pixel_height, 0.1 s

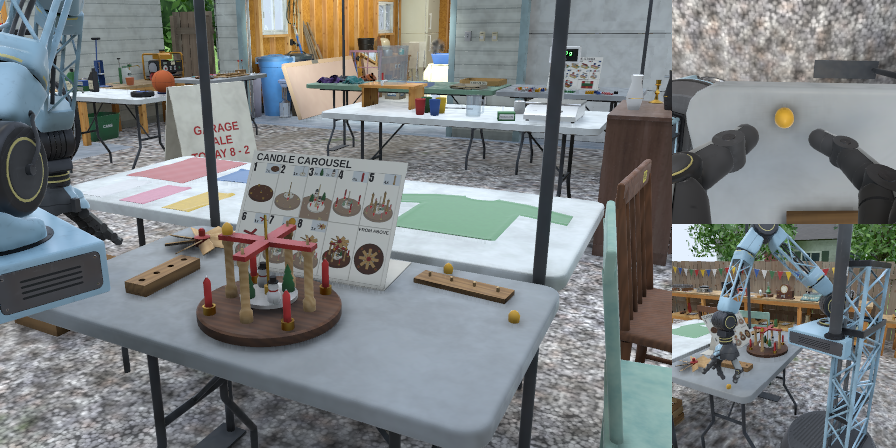R -639 519 1407, 1 100 -1, 52 0 86, 49, tips 0 -37 176, 30 125 157, 0 35 178, -30 123 159. Base. Camera 578, 0 30 95, 100 1 0

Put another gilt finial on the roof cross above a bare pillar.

R067259052500500500493t500505500i500500500m500496500r500502498 B500500500
